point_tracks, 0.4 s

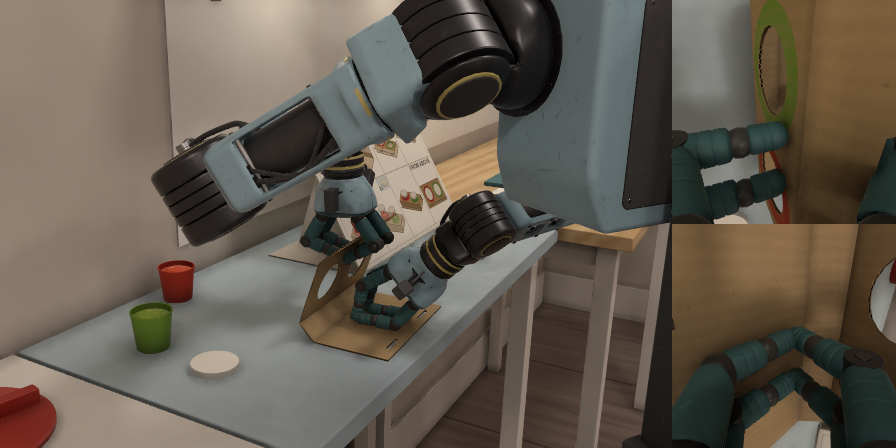R 48 129 1079, -64 58 50, -63 -77 8, 0, tips 18 2 127, 19 10 132, -19 10 132, -19 2 126. L 18 61 1072, 6 96 26, 89 6 -44, 0, tips 19 10 106, 19 -6 102, -19 -6 102, -19 8 106. Base. Camera 1307, 0 -96 -29
0: (426.8, 266.6, 1.019)
1: (372.5, 318.1, 1.078)
2: (363.7, 307.3, 1.080)
3: (0.018, 0.002, 0.127)
4: (0.019, 0.010, 0.132)
5: (-0.019, 0.010, 0.132)
6: (-0.019, 0.002, 0.126)
10: (342.8, 183.5, 1.040)
11: (354.3, 266.3, 1.067)
12: (341.7, 265.0, 1.076)
13: (0.019, 0.010, 0.106)
14: (0.019, -0.006, 0.102)
15: (-0.019, -0.006, 0.102)
16: (-0.019, 0.008, 0.106)
base: (0.000, 0.000, 0.000)

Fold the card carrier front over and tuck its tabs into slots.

0: (426.4, 270.3, 1.021)
1: (371.5, 320.6, 1.081)
2: (362.8, 309.7, 1.082)
3: (0.019, 0.022, 0.114)
4: (0.019, -0.032, 0.100)
5: (-0.019, -0.032, 0.099)
6: (-0.019, 0.030, 0.104)
10: (350.9, 175.4, 1.032)
11: (364.4, 259.0, 1.057)
12: (351.6, 258.3, 1.066)
13: (0.019, 0.005, 0.102)
14: (0.019, 0.003, 0.097)
15: (-0.019, 0.003, 0.097)
16: (-0.019, -0.007, 0.085)
